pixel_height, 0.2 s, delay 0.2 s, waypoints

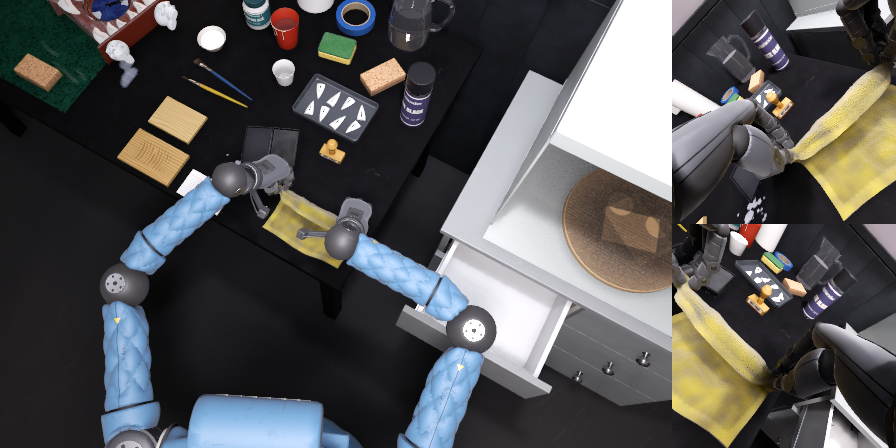R 21 1322 475, 0 100 0, 32 0 95, 0, tips 16 39 124, 24 53 126, 6 53 124, -13 47 121. L -146 1321 570, 0 100 0, -67 0 -74, 0, tips 18 -43 121, 25 -58 125, 6 -55 124, -13 -50 121. Camera 1598, -1 94 34, 100 1 0

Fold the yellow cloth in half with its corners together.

R343238256500500500500t506540479i498475487m500490494r500500500 L273201258500500500500t504472485i498523490m500510495r500499500
